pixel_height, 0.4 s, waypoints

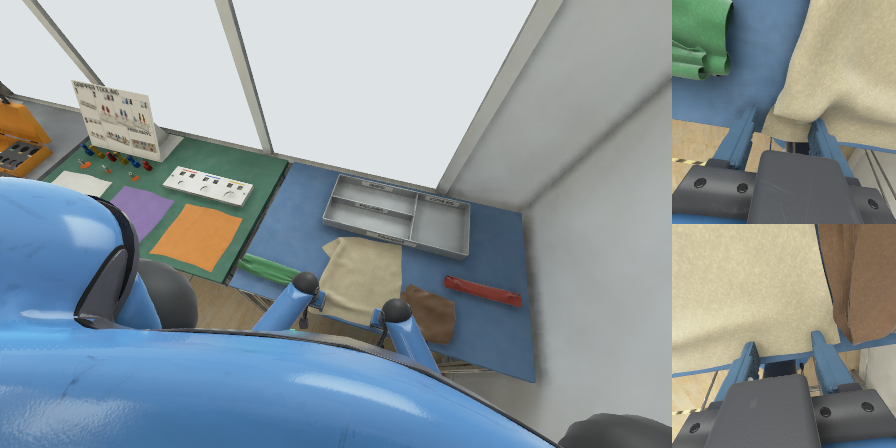R 158 918 142, 0 100 1, 96 0 -29, 60. L -84 917 216, 0 100 0, 96 0 -29, 60. Base. Camera 932, 0 86 51, 100 0 0

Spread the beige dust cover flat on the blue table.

R382325017500500500501 L311303018500500500500 B500500500
